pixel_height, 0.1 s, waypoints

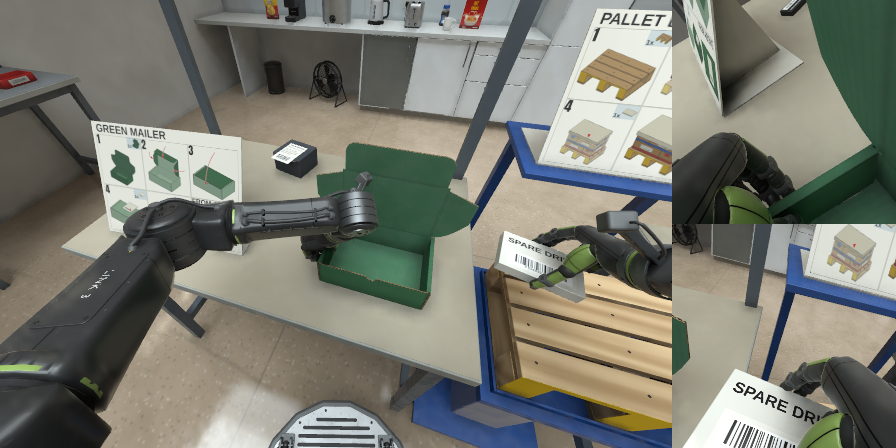R 378 386 265, -29 93 24, 53 -5 84, 85, tips 15 -3 124, 24 96 125, 6 97 126, -11 43 56, -22 42 51. L -21 492 382, 19 97 16, 92 -12 -37, 5, tips 15 -36 124, 21 -56 125, 4 -57 124, -13 -55 122, -27 -54 109. Base. Head 1 47. Camera 550, 0 73 68, 100 0 0

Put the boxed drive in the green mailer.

R539261163500498500486t502527500i500488501m500485500r500499500l500500500 L330245058500500500495t500485495i499509497m500502499r501504498l500500500
